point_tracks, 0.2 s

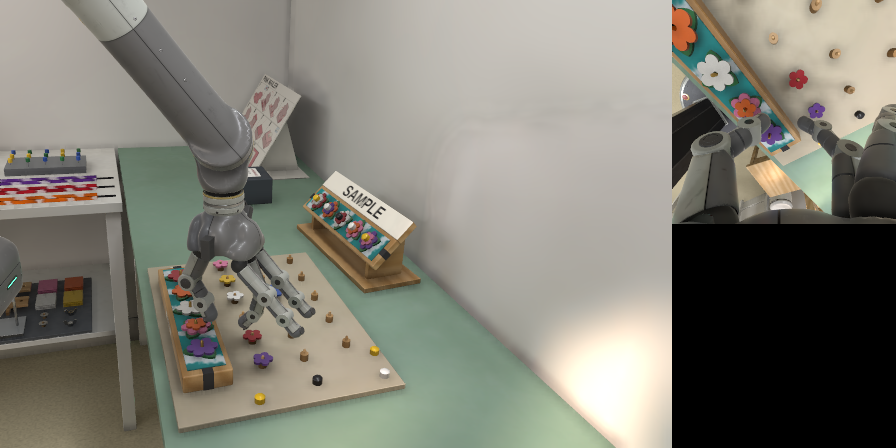R -172 141 934, -4 93 37, 96 13 -23, 36, tips 0 -31 176, 30 123 159, 0 29 178, -30 124 157. Base. Camera 585, 7 -92 -38
0: (224.2, 242.4, 0.890)
1: (210.3, 308.7, 0.941)
2: (243.0, 314.6, 0.928)
3: (0.000, -0.031, 0.176)
4: (0.030, 0.123, 0.159)
5: (0.000, 0.029, 0.178)
6: (-0.030, 0.124, 0.157)
base: (0.000, 0.000, 0.000)

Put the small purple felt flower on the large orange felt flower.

0: (248.9, 253.7, 0.880)
1: (234.8, 319.5, 0.933)
2: (266.4, 327.6, 0.914)
4: (0.030, 0.125, 0.157)
6: (-0.030, 0.124, 0.158)
